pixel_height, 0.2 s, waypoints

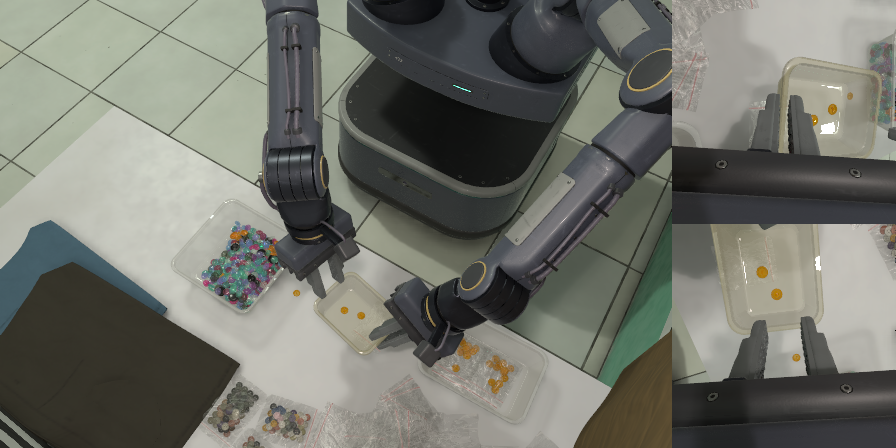R -21 837 393, 17 96 -23, -72 -4 -69, 28. L 60 878 318, -60 80 1, -63 -48 62, 7. Camera 968, -1 86 51, 100 1 0

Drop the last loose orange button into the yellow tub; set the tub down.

R309278101508488505500 L380337090499499500498
